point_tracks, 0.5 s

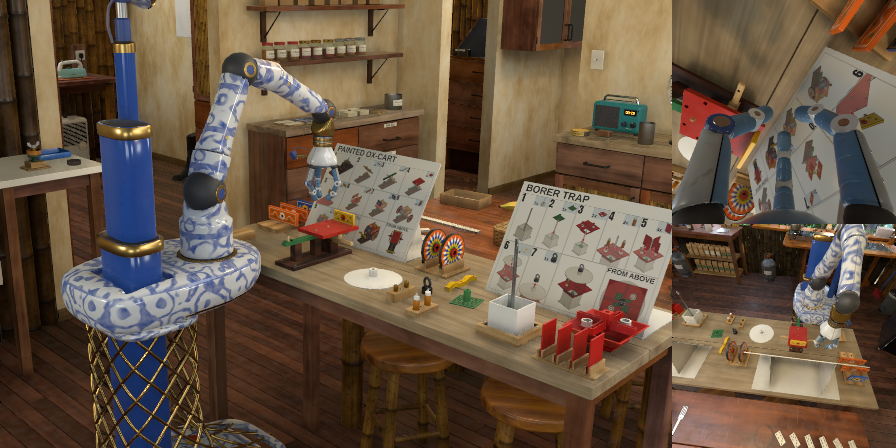R -46 -87 2448, -4 97 23, 72 -13 68, 30, tips 0 -23 147, 19 11 146, -20 12 146. Base. Camera 751, 1 -96 -28
0: (321.2, 154.6, 2.420)
1: (313.8, 195.0, 2.431)
2: (325.8, 193.2, 2.465)
3: (0.000, -0.023, 0.147)
4: (0.019, 0.011, 0.146)
5: (-0.020, 0.012, 0.146)
base: (0.000, 0.000, 0.000)

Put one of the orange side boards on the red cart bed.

0: (292.6, 155.6, 2.527)
1: (286.3, 194.3, 2.541)
2: (298.1, 192.1, 2.575)
4: (0.020, 0.011, 0.146)
5: (-0.020, 0.011, 0.146)
